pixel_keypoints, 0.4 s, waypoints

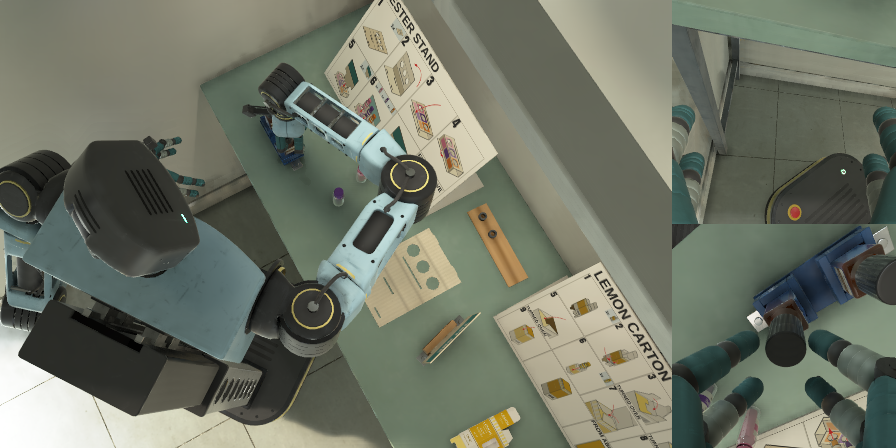R -91 -191 1360, 3 26 97, 7 -96 26, 31, tips 18 -24 131, 19 24 131, -19 23 131, -19 -23 131. L -348 -131 1449, 72 -9 69, 49 77 -41, 112, tips 19 66 131, 19 -66 131, -19 -66 131, -19 66 131. Base. Camera 2177, 0 -24 -97

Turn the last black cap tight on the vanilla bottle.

R451327501460375502454349501t500500500i500500500m500500500r500500500 L300416500 B500500500
